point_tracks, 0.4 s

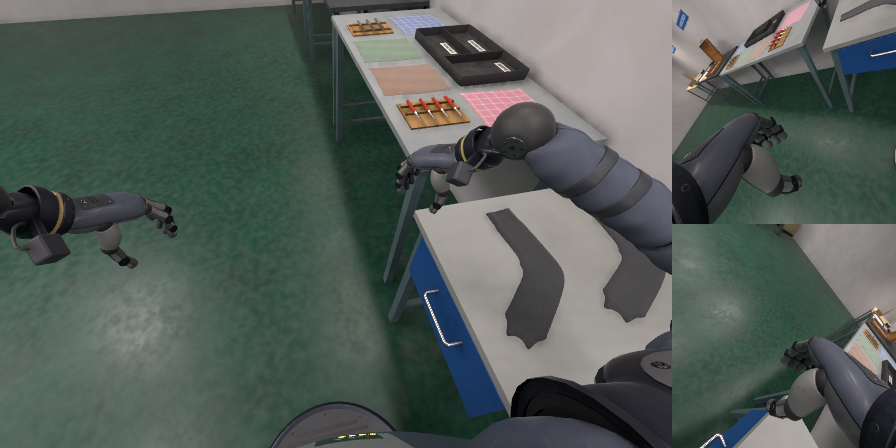R 163 -54 579, 0 62 79, -67 -58 46, 60, tips 15 9 125, 21 84 125, 4 84 125, -13 85 121, -28 87 109. L -322 37 506, 0 62 79, -54 66 -52, 60, tips 15 -9 125, 21 -84 125, 4 -84 125, -13 -85 122, -27 -86 109. Base. Head -12 52. Camera 1454, 0 -62 -79
0: (433.3, 145.8, 0.485)
1: (433.8, 206.9, 0.561)
2: (401.5, 185.1, 0.597)
3: (0.015, 0.009, 0.125)
4: (0.021, 0.084, 0.125)
5: (0.004, 0.084, 0.125)
6: (-0.013, 0.085, 0.121)
7: (-0.028, 0.087, 0.109)
10: (106.4, 196.9, 0.411)
11: (128.5, 261.3, 0.485)
12: (168.6, 229.0, 0.526)
13: (0.015, -0.009, 0.125)
14: (0.021, -0.084, 0.125)
15: (0.004, -0.084, 0.125)
16: (-0.013, -0.085, 0.122)
17: (-0.027, -0.086, 0.109)
base: (0.000, 0.000, 0.000)
head: (-0.209, 0.907)

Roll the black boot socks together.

0: (433.2, 145.8, 0.484)
1: (433.7, 206.9, 0.561)
2: (401.5, 185.1, 0.597)
10: (106.2, 197.1, 0.411)
11: (128.3, 261.5, 0.485)
12: (168.5, 229.0, 0.526)
13: (0.015, -0.009, 0.124)
14: (0.021, -0.085, 0.125)
16: (-0.013, -0.085, 0.121)
17: (-0.027, -0.087, 0.109)
base: (0.092, 0.000, 0.000)
head: (-0.207, 0.906)
